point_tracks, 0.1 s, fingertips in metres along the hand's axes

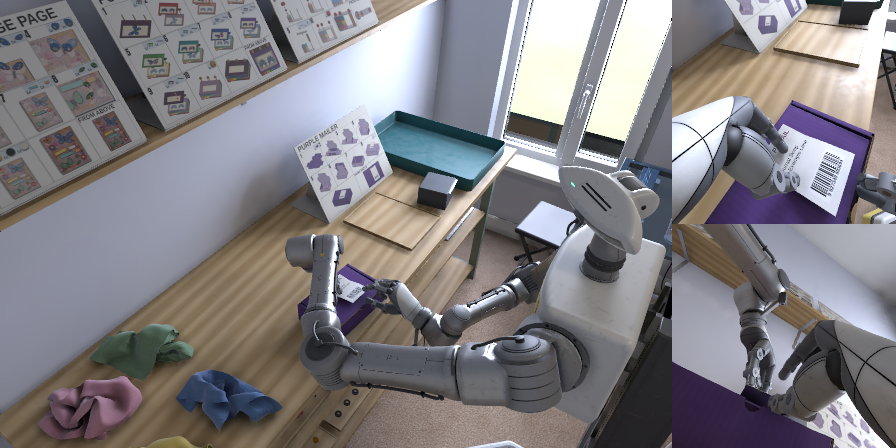R 91 199 1479, -81 -6 59, -23 -88 -41, 12, tips 15 29 135, 17 68 135, 7 47 80, -11 43 71. L 5 178 1524, 46 78 42, 15 40 -90, 16, tips 15 -28 135, 16 -73 135, 7 -47 80, -11 -44 71. Base. Camera 1172, -1 -78 -62
0: (405.0, 299.6, 1.408)
1: (368.5, 298.2, 1.485)
2: (366.1, 288.8, 1.472)
3 thumb: (0.015, 0.029, 0.135)
4 index: (0.017, 0.068, 0.135)
5 middle: (0.007, 0.047, 0.080)
6 ring: (-0.011, 0.043, 0.071)
10: (317.4, 252.7, 1.474)
11: (337.7, 287.2, 1.508)
12: (335.8, 281.0, 1.541)
13 thumb: (0.015, -0.028, 0.135)
14 index: (0.016, -0.073, 0.135)
15 middle: (0.007, -0.047, 0.080)
16 ring: (-0.011, -0.044, 0.071)
base: (0.000, 0.000, 0.000)

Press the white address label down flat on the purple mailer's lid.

0: (405.1, 300.2, 1.408)
1: (368.5, 298.3, 1.485)
2: (366.4, 289.8, 1.473)
3 thumb: (0.016, 0.032, 0.134)
4 index: (0.016, 0.068, 0.135)
10: (317.3, 255.1, 1.481)
11: (338.0, 291.0, 1.507)
12: (335.4, 282.2, 1.554)
13 thumb: (0.015, -0.028, 0.134)
14 index: (0.011, -0.104, 0.134)
16 ring: (-0.011, -0.043, 0.071)
